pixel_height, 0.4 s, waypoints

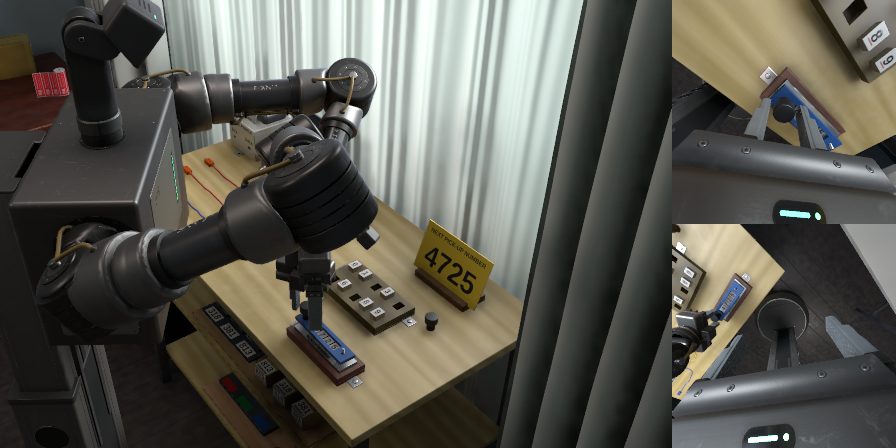R -31 831 946, 0 100 0, 3 0 -100, 110. L -57 1081 1203, 0 100 0, 93 0 -37, 37. Base. Camera 1164, 0 59 81, 100 0 0

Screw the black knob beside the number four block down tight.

R314296332 L306305083500401500500 B500500501
